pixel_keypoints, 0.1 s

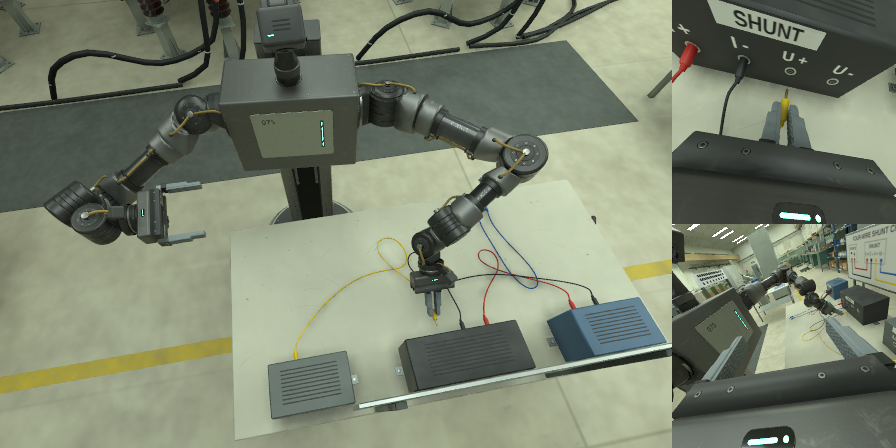R -311 -32 768, 97 -16 16, 21 92 -34, 110. L 277 247 968, 13 96 26, -99 15 -7, 11. Base. Camera 1828, -1 -49 -87

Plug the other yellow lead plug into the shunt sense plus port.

R306490500 L596578492594637492601635492 B500500500
